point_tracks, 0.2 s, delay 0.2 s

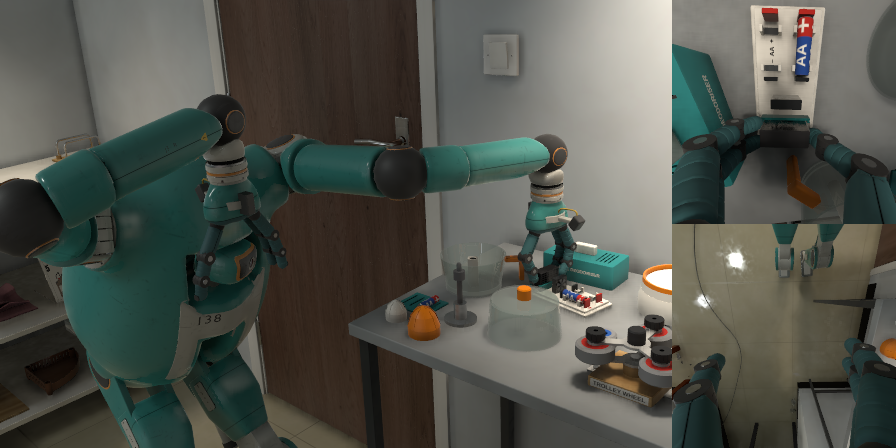R -144 74 1142, 8 94 33, 69 -29 66, 126, tips 0 -75 146, 12 74 147, -12 74 147. L 407 91 1466, 8 94 32, -85 23 -47, 46, tips 0 33 145, 12 -31 146, -12 -31 146. Base. Camera 643, -8 -94 -33
0: (229.7, 196.4, 1.103)
1: (200.5, 288.9, 1.094)
2: (275.8, 256.7, 1.190)
3: (0.000, -0.075, 0.146)
4: (0.012, 0.074, 0.147)
5: (-0.012, 0.074, 0.147)
10: (545.6, 211.5, 1.427)
11: (532.5, 274.7, 1.451)
12: (557.3, 265.8, 1.481)
13: (0.000, 0.033, 0.145)
14: (0.012, -0.031, 0.146)
15: (-0.012, -0.031, 0.146)
base: (0.000, 0.000, 0.000)

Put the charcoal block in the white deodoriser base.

0: (229.9, 196.4, 1.103)
1: (200.7, 288.9, 1.094)
2: (276.0, 256.7, 1.190)
10: (545.7, 212.2, 1.428)
11: (530.4, 276.2, 1.448)
12: (559.5, 265.7, 1.484)
13: (0.000, 0.039, 0.145)
14: (0.012, -0.037, 0.146)
15: (-0.012, -0.037, 0.146)
